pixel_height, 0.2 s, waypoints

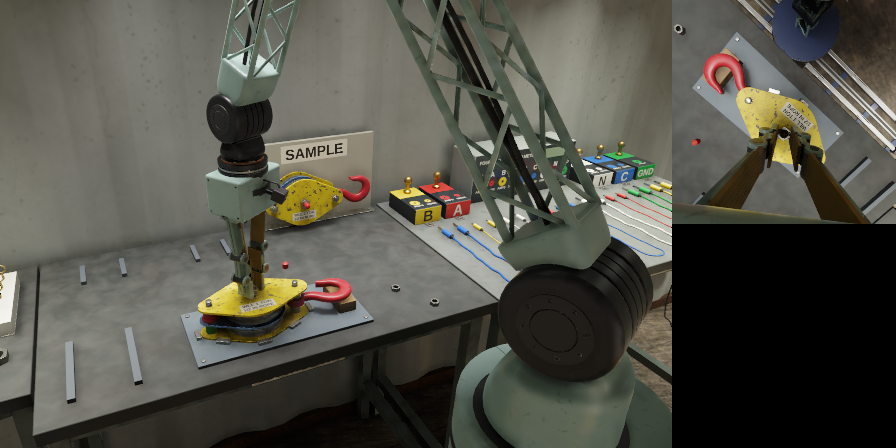R -163 586 932, 0 100 0, -51 0 -86, 23. Camera 694, 0 44 90, 100 -1 0

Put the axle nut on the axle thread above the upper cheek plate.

R250281107500500500514
